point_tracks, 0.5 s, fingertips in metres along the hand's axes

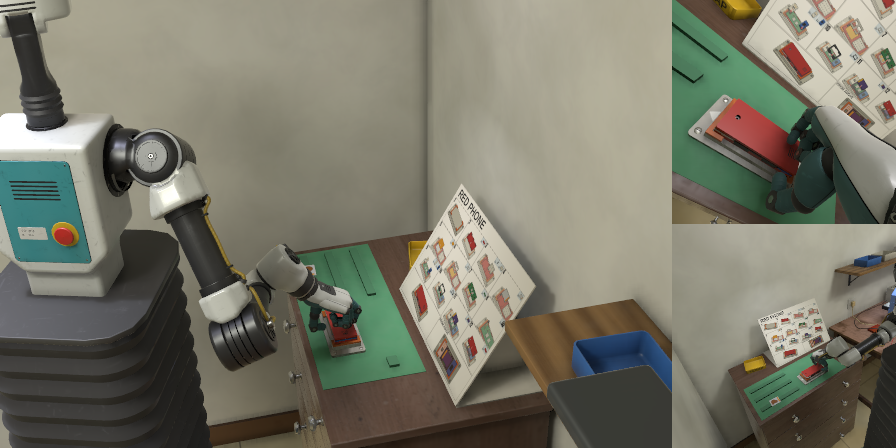R -2 230 1893, 7 86 51, 98 -16 15, 24, tips 16 20 107, 16 74 108, 6 44 74, -10 40 65, -22 39 59. Base. Camera 1196, -5 -86 -51
0: (330.6, 282.8, 1.832)
1: (324.5, 329.9, 1.890)
2: (344.1, 326.3, 1.896)
3 thumb: (0.016, 0.020, 0.107)
4 index: (0.016, 0.074, 0.108)
5 middle: (0.006, 0.044, 0.074)
6 ring: (-0.010, 0.040, 0.065)
7 little: (-0.022, 0.039, 0.059)
base: (0.000, 0.000, 0.000)

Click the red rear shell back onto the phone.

0: (328.7, 293.3, 1.829)
1: (322.0, 340.3, 1.887)
2: (342.8, 336.4, 1.894)
3 thumb: (0.016, 0.019, 0.106)
4 index: (0.016, 0.075, 0.107)
5 middle: (0.007, 0.044, 0.074)
6 ring: (-0.010, 0.040, 0.066)
7 little: (-0.021, 0.039, 0.060)
